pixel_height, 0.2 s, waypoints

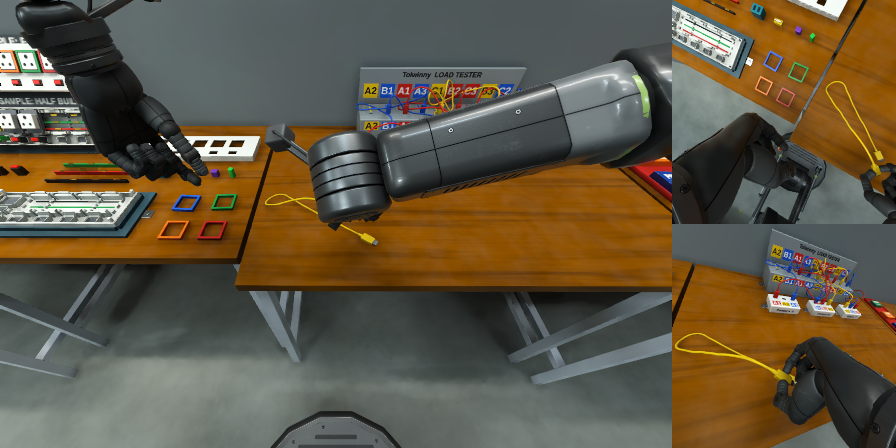R 13 338 303, -23 96 13, 56 3 83, 2, tips 18 35 106, 19 59 107, 7 45 63, -10 42 57, -22 41 51. L -197 217 282, 64 71 -30, 64 -71 -30, 10, tips 15 -29 124, 15 -65 126, 6 -43 74, -10 -40 66, -22 -39 60. Base. Head 0 36. Camera 430, 0 76 65, 100 0 0

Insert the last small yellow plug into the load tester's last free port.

R332202117511495518498t501509496i502491495m500500500r499501499l500501499 L235170211500500500499t500500500i500500500m500500500r500500500l500499500 B500500500 E499500
